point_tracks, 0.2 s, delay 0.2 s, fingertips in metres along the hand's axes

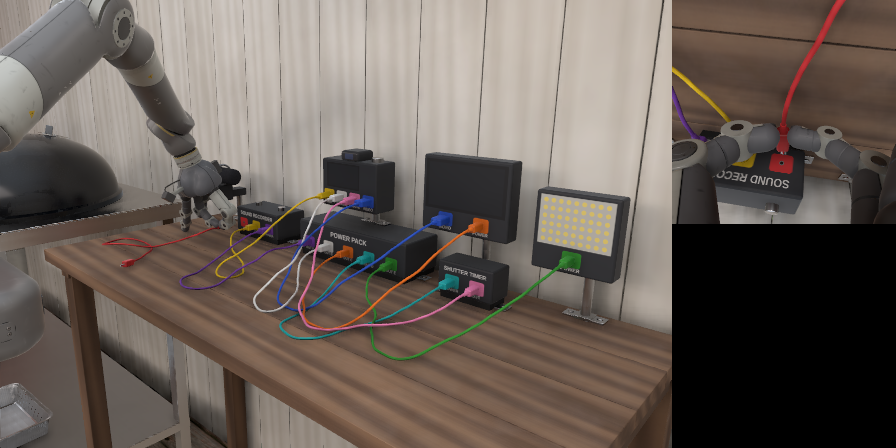R -280 8 1372, 33 85 41, -71 -6 70, 6, tips 0 -16 157, 30 121 160, 0 13 160, -30 127 155. Base. Camera 392, 0 -97 -25
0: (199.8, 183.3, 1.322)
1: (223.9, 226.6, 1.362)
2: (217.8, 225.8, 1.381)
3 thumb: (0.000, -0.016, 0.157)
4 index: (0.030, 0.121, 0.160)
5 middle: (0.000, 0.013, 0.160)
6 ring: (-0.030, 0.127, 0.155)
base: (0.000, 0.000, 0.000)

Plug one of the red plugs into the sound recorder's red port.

0: (201.9, 183.1, 1.326)
1: (225.1, 226.2, 1.369)
2: (220.4, 225.6, 1.383)
3 thumb: (0.000, -0.005, 0.151)
4 index: (0.030, 0.126, 0.156)
5 middle: (0.000, -0.006, 0.149)
